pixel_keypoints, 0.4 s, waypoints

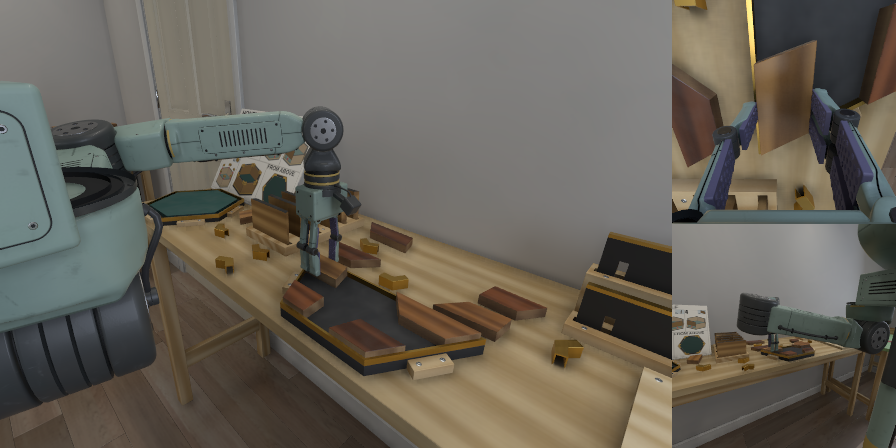R -27 66 703, -1 93 37, -70 26 -66, 49. Camera 377, 2 -93 -38

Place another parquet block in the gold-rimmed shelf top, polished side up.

R485462499500540505469559495
